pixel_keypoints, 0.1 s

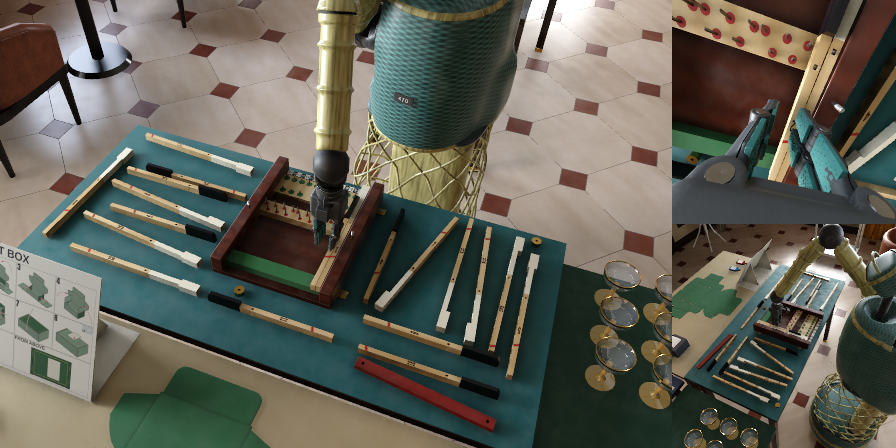R -22 30 1560, -5 72 69, 94 27 -22, 26. Base. Camera 2050, 2 -68 -73

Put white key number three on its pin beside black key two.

R471455505463504505480511505 B500500500
